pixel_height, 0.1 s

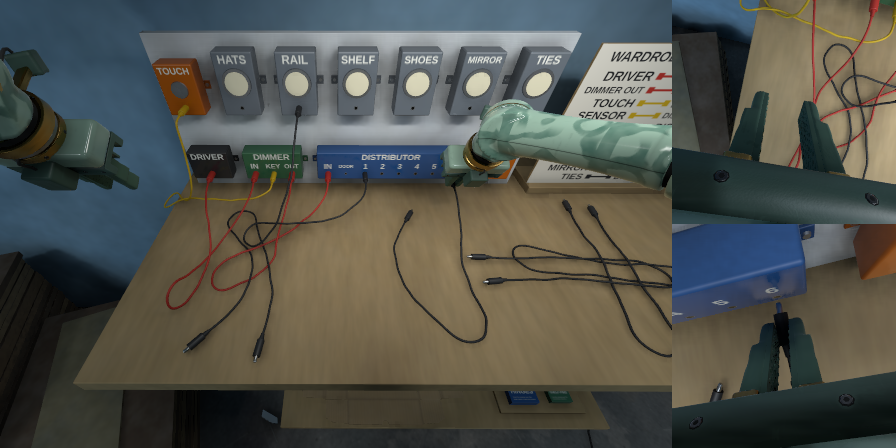R 262 406 542, -1 85 52, 100 2 0, 10. L -315 264 352, 0 86 52, 100 1 0, 27. Base. Head 0 45. Camera 469, 0 71 71, 100 0 0

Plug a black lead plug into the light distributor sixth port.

R452177062500500500490 L116179205 B500500500
